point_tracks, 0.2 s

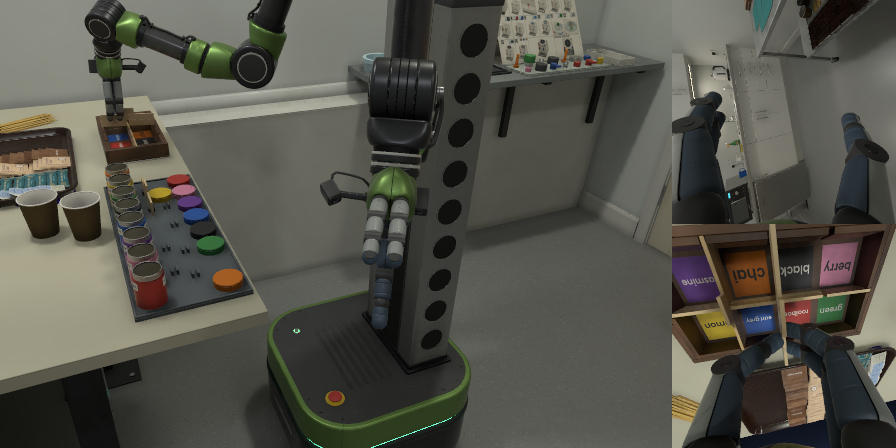R -555 -275 1410, -2 94 33, 43 31 -85, 0, tips 0 -8 144, 12 7 146, -12 6 146. L 48 67 599, -15 83 -54, 5 55 83, 126, tips 0 75 145, 12 -74 147, -12 -74 147. Base. Camera 1306, 3 -87 -50
0: (108.0, 63.6, 1.370)
1: (113.1, 112.8, 1.418)
2: (113.8, 113.9, 1.401)
3: (0.000, -0.008, 0.144)
4: (0.012, 0.007, 0.146)
5: (-0.012, 0.006, 0.146)
10: (391.1, 195.7, 0.664)
11: (379.1, 314.7, 0.660)
12: (381.9, 251.0, 0.538)
13: (0.000, 0.075, 0.145)
14: (0.012, -0.074, 0.147)
15: (-0.012, -0.074, 0.147)
base: (0.000, 0.000, 0.000)

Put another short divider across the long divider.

0: (108.2, 65.6, 1.366)
1: (113.1, 114.2, 1.419)
2: (114.0, 115.7, 1.402)
3: (0.000, 0.021, 0.126)
4: (0.012, -0.019, 0.130)
5: (-0.012, -0.019, 0.130)
10: (391.0, 195.6, 0.664)
11: (379.0, 314.7, 0.660)
12: (381.8, 251.1, 0.538)
